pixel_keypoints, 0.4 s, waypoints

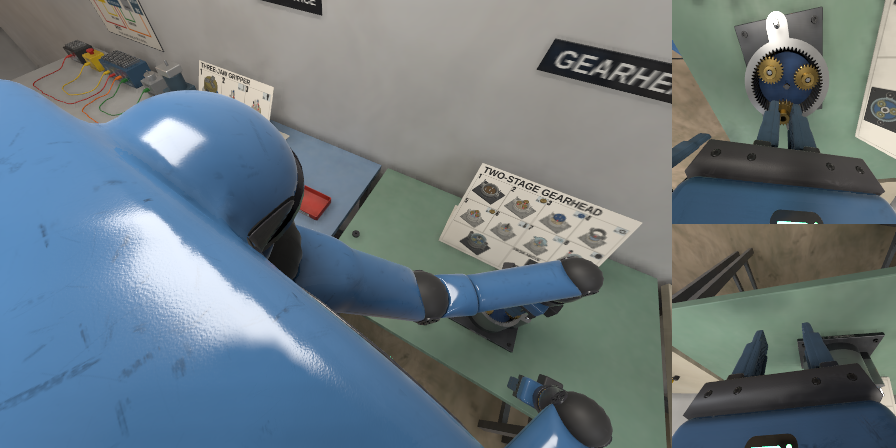R 460 404 644, 24 36 90, -84 -38 38, 50. L 482 227 718, 0 55 84, 78 -52 34, 17. Base. Head 52 57. Camera 852, 0 -55 -84

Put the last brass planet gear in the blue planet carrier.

R711765500 L702602510677619506671629510 B500500500
